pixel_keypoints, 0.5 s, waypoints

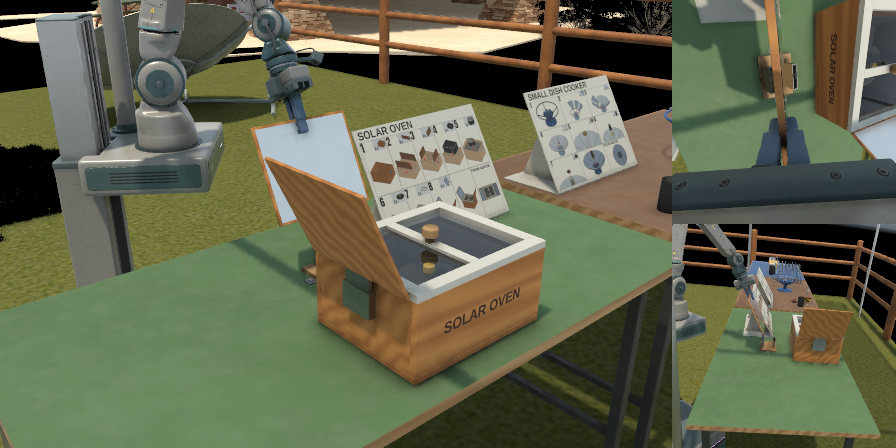R -75 -204 1410, 28 96 3, 55 -13 -82, 6. Base. Camera 656, -2 -92 -39

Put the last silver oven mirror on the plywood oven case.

R479159505483244503484241505 B500500500
